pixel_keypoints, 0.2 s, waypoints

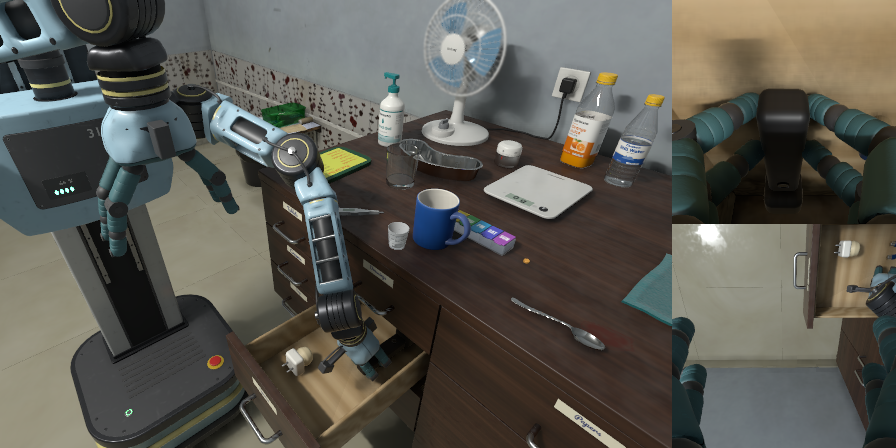R -192 -9 453, 0 83 56, 77 -35 53, 112, tips 19 -66 131, 19 66 131, -19 66 131, -19 -66 131. L 71 297 838, 29 65 70, -61 -44 66, 25, tips 18 20 130, 19 -21 131, -19 -21 130, -19 20 130. Camera 1222, 0 -83 -56

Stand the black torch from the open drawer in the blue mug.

R308336500277518500388460500 L511668484521698480530713491t500472486i500542472m500542473r500459474
